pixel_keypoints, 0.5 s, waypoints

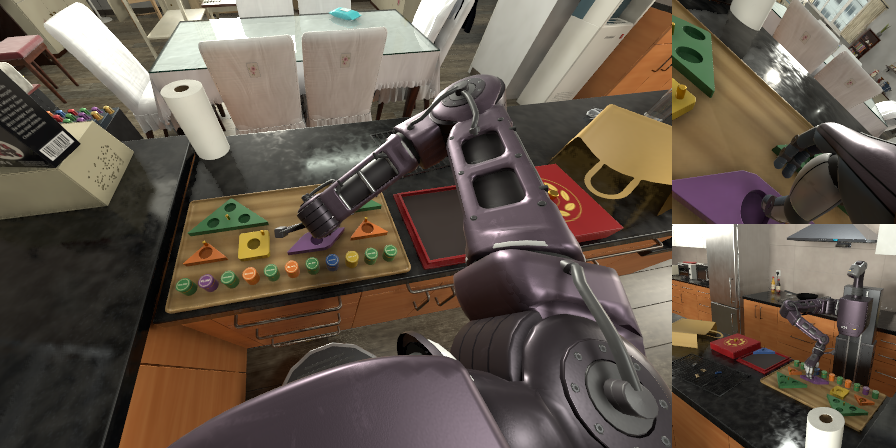R -54 8 596, 0 57 82, -15 -81 56, 27, tips 13 20 104, 20 60 105, 6 58 105, -8 34 56, -18 33 50. Base. Head -19 56. Camera 544, 0 -56 -83

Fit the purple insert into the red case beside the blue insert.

R475469539479519540478504526t500507500i500492500m500491500r500500500l501500500 B500500500 E501500
